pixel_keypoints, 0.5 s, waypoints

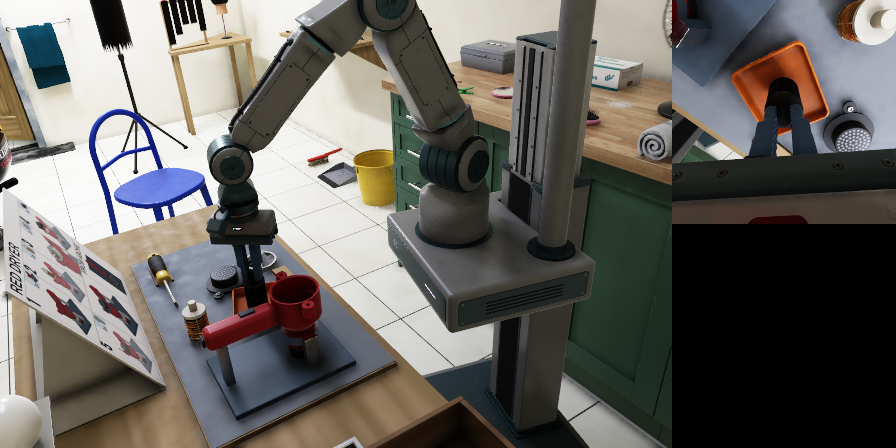R -155 89 1008, 9 87 48, -98 0 18, 13. Base. Camera 647, -9 -87 -48

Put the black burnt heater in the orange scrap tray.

R405494506422579507411578504 B500500500
